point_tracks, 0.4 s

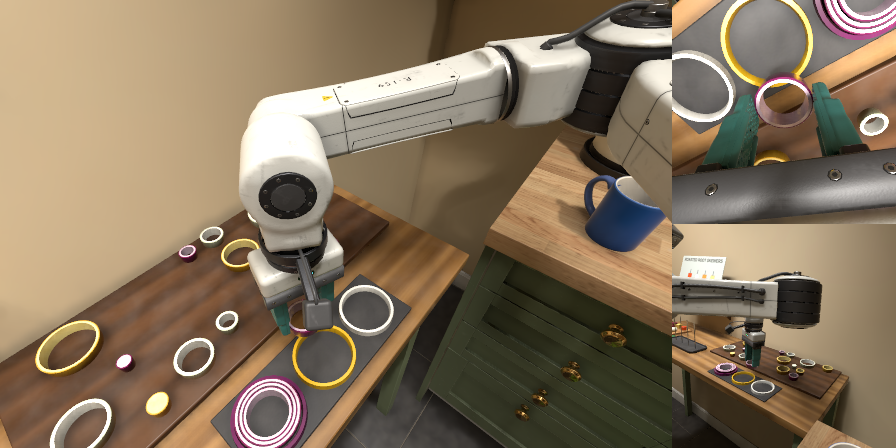R -43 116 438, 0 72 69, -87 34 -35, 49. Base. Camera 460, 0 -72 -69
0: (294.6, 250.8, 0.355)
1: (325.4, 299.9, 0.450)
2: (278.1, 322.3, 0.426)
base: (0.000, 0.000, 0.000)

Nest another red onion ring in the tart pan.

0: (252.8, 323.8, 0.300)
1: (295.9, 361.9, 0.395)
2: (244.0, 393.9, 0.369)
